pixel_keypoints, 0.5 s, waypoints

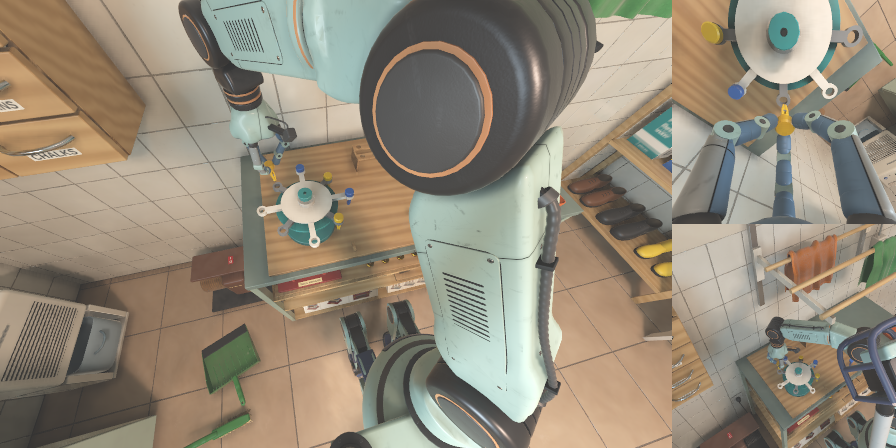R -160 -146 530, 0 49 87, -88 41 -23, 19, tips 0 -17 146, 16 10 146, -15 8 147. Base. Camera 596, 0 -50 -87

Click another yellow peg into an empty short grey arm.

R419349537438412526430416533t500512494i485492492m516490491 B500500500
